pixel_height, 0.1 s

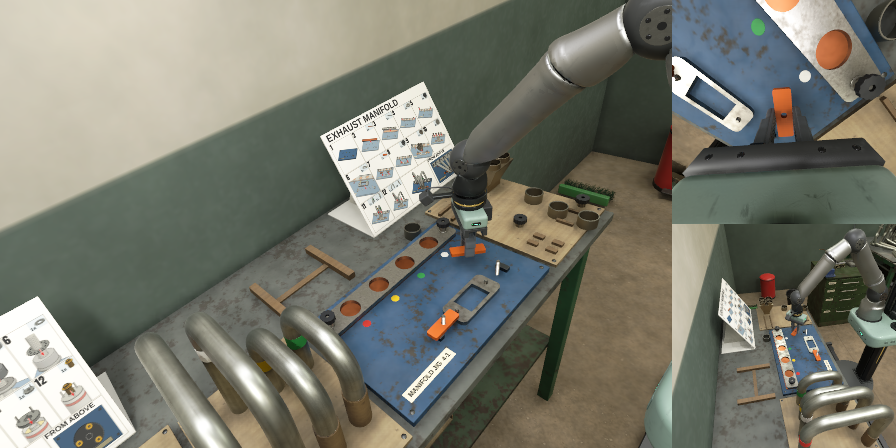R 195 629 716, 0 100 0, -1 0 100, 23. Base. Camera 675, -10 58 81, 99 16 0

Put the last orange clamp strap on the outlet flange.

R477245060500471500477 B500500500
